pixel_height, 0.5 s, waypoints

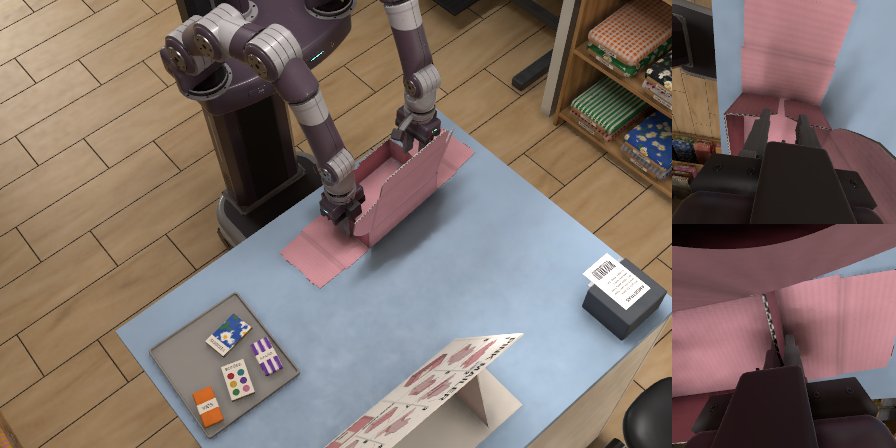R -84 1568 1032, 4 100 -5, -72 0 -70, 6. L 82 1502 1190, -5 100 -7, 70 -2 -72, 38. Base. Camera 1584, -6 83 55, 100 7 0

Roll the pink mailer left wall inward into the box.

R346226015500500500494 L424134116488544486462 B500500500
